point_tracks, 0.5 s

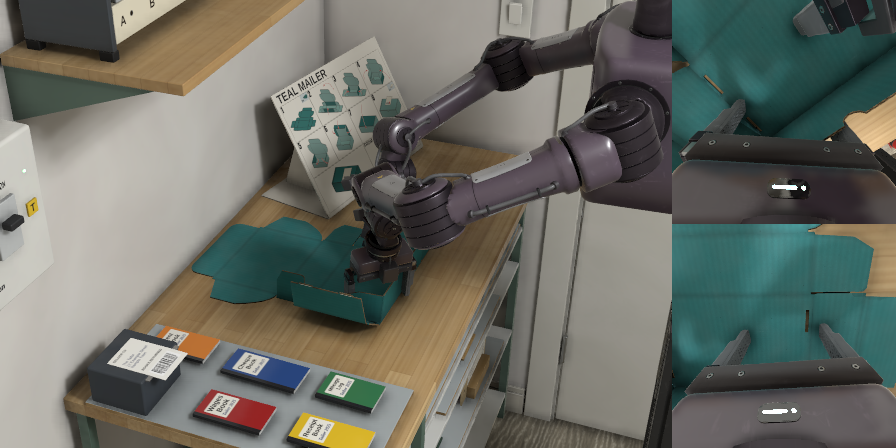R 72 65 2139, -21 79 58, 33 -50 80, 100. L 82 141 2006, -5 75 66, 93 -21 31, 110. Base. Camera 1199, -1 -85 -53
0: (383.5, 208.3, 2.070)
1: (360.7, 269.2, 2.091)
2: (378.1, 239.2, 2.188)
10: (381.4, 249.8, 1.927)
11: (406.7, 287.0, 2.026)
12: (346.2, 302.7, 1.985)
base: (0.000, 0.000, 0.000)

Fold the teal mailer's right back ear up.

0: (372.6, 180.7, 2.124)
1: (352.1, 236.8, 2.156)
2: (367.8, 217.4, 2.227)
10: (380.8, 258.1, 1.938)
11: (405.4, 294.8, 2.037)
12: (345.4, 310.4, 1.996)
base: (0.000, 0.000, 0.001)
